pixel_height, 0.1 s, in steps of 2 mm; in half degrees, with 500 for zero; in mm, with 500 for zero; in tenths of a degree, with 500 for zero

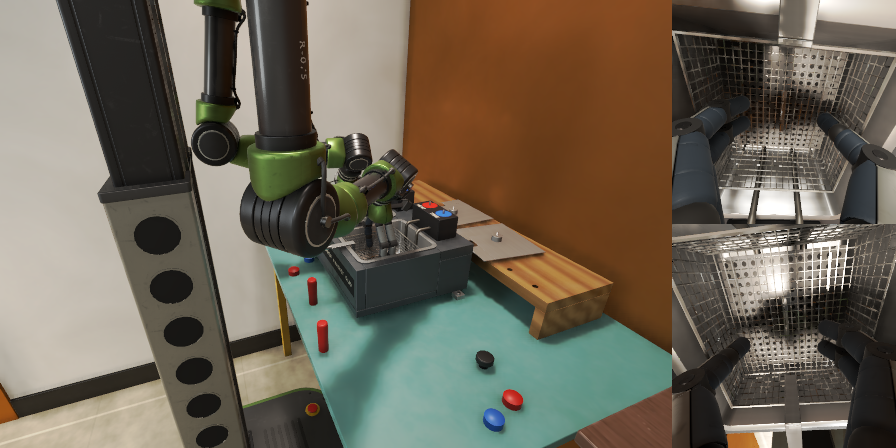R 92 447 786, 0 100 1, 34 1 -94, 69, tips 0 -44 145, 12 42 146, -12 42 146. L 22 447 971, -1 100 2, -33 -2 94, 69, tips 0 44 146, 12 -42 146, -12 -43 146. Base. Camera 1321, -1 43 90, 100 3 0

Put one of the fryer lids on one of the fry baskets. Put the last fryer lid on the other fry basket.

R378236455500500500501t500500500 L347209454500502500501t500500500i500500500 B500500500
